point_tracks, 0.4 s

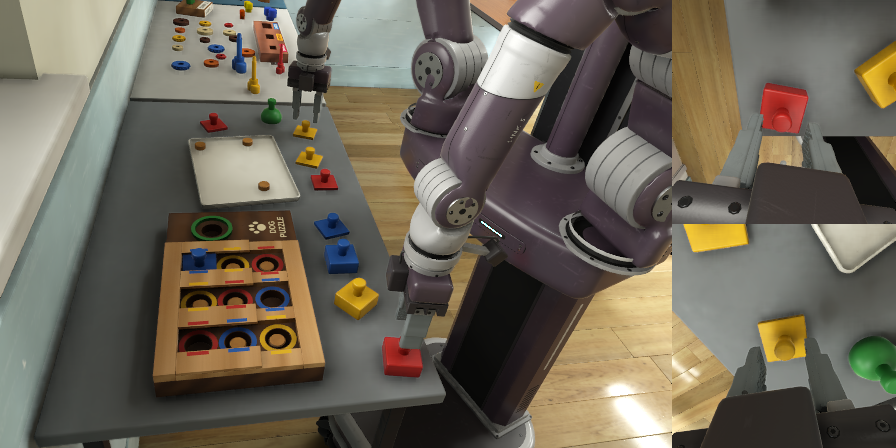R -73 -270 1258, -11 80 59, -98 -19 7, 40. L 102 142 708, -12 79 60, -1 -60 80, 40. Base. Camera 603, 12 -79 -60
0: (309.4, 66.1, 1.187)
1: (317.2, 116.0, 1.256)
2: (293.6, 111.7, 1.260)
10: (427.4, 260.6, 0.636)
11: (405.5, 309.1, 0.732)
12: (410.8, 342.2, 0.684)
base: (0.000, 0.000, 0.000)

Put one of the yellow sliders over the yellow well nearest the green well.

0: (309.2, 65.8, 1.190)
1: (317.0, 115.4, 1.259)
2: (293.5, 111.2, 1.263)
10: (427.3, 260.9, 0.636)
11: (405.4, 309.3, 0.732)
12: (410.6, 342.4, 0.684)
